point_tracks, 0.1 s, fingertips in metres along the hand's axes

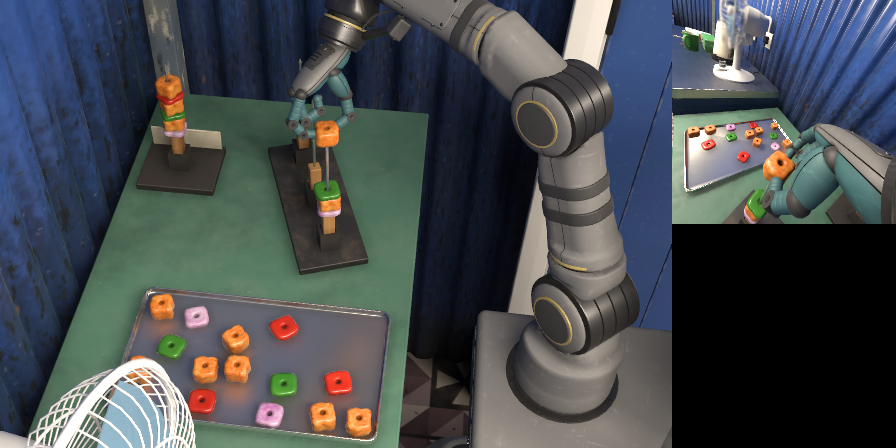R -13 -113 1211, 19 89 42, -89 33 -30, 15, tips 14 20 91, 14 57 92, 6 38 53. Base. Camera 1814, 0 -68 -74
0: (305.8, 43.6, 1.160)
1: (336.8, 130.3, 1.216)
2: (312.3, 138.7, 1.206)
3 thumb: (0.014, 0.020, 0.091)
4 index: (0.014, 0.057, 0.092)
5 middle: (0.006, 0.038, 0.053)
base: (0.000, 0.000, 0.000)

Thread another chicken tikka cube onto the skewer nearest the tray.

0: (305.7, 56.5, 1.174)
1: (331.2, 143.2, 1.228)
2: (317.2, 148.1, 1.222)
3 thumb: (0.014, 0.022, 0.089)
4 index: (0.015, 0.051, 0.090)
